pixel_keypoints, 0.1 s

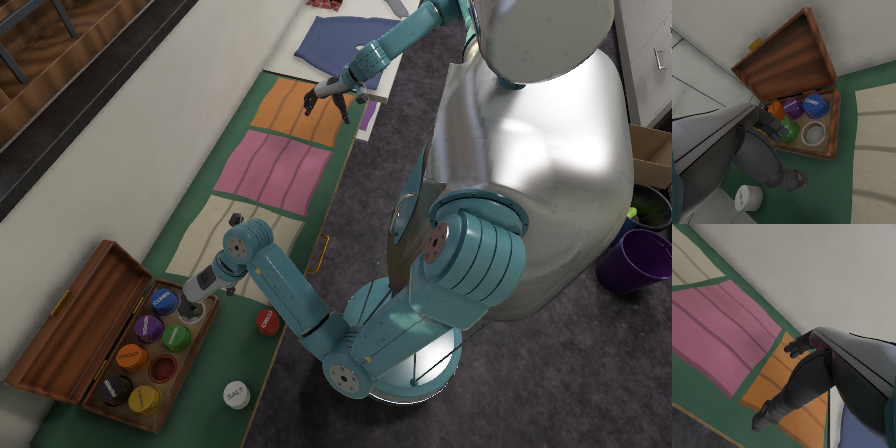R -24 -308 1128, -4 53 85, -96 -26 12, 96, tips 15 -12 123, 21 106 124, 4 106 125. L -262 161 840, -5 53 85, 88 -39 29, 62, tips 15 -8 125, 21 -86 126, 4 -85 125. Base. Camera 1696, 4 -53 -85

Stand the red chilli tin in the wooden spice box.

R492285500 L384584498415604499376631497t500500500i500499500m500500500 B500500500
